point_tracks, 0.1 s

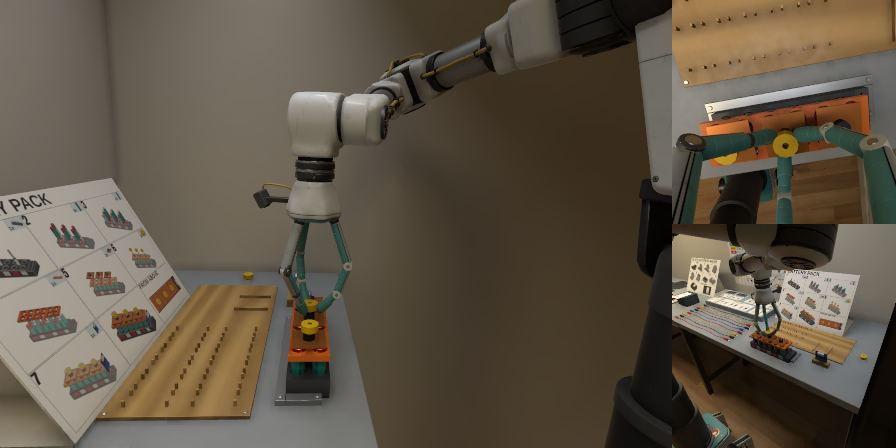R -42 132 596, -5 98 21, 59 -14 80, 19, tips 0 -15 199, 15 9 198, -13 9 199. Base. Camera 351, 5 -98 -21
0: (311.7, 232.4, 0.571)
1: (301.0, 308.1, 0.580)
2: (316.5, 300.5, 0.611)
3: (0.000, -0.015, 0.199)
4: (0.015, 0.009, 0.198)
5: (-0.013, 0.009, 0.199)
base: (0.000, 0.000, 0.000)

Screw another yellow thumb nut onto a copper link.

0: (311.6, 232.4, 0.572)
1: (302.5, 305.7, 0.589)
2: (315.3, 302.5, 0.603)
3: (0.001, -0.003, 0.195)
4: (-0.005, -0.001, 0.190)
5: (0.004, 0.001, 0.192)
